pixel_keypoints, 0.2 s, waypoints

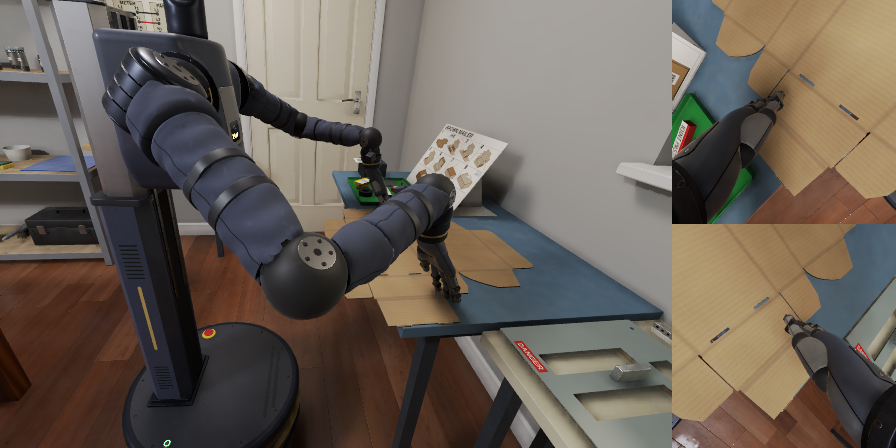R 155 139 654, -48 85 22, 79 32 52, 28, tips 55 104 74, 26 141 100, 5 153 102, -18 145 97, -40 123 85. L 95 -60 1050, -51 75 42, -85 -50 -14, 28, tips 55 -104 74, 27 -141 101, 5 -152 103, -18 -145 97, -40 -121 87. Base. Camera 1182, 6 -90 -44

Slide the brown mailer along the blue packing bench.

R613520464577594466589598466i501503496m501496505r500500500l500500500 L547421495523459502531468498t500500500i500498497m501502503r501501501l499498497
